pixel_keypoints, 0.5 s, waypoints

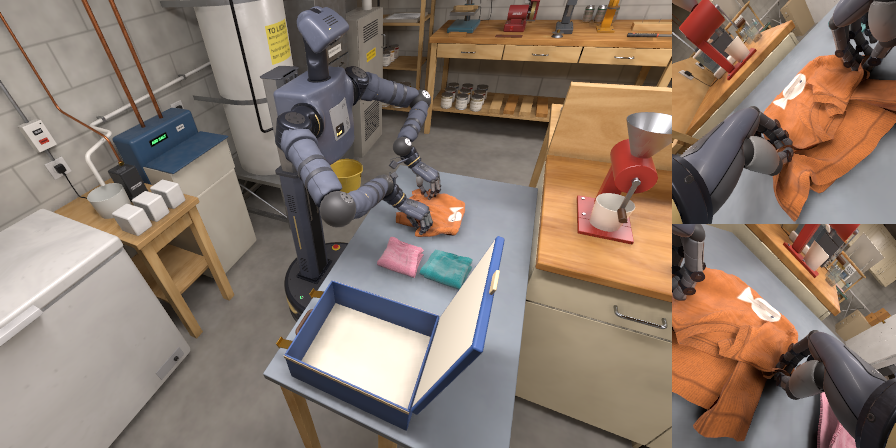R 303 11 1247, 23 77 59, 93 0 -37, 2, tips 16 39 122, 21 56 124, 4 57 124, -13 53 122, -28 55 109. L 367 -111 1378, 21 81 55, -75 -23 62, 1, tips 16 -40 122, 21 -55 124, 4 -57 124, -12 -54 122, -28 -56 109. Base. Camera 854, -9 -76 -64

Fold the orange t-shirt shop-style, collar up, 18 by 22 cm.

R581454481583496481586495484t500502500i500498499m500500500r500500500l500501500 L592408486592448484595449489t500499500i500501500m500499500r500500500l500499500 B500500500
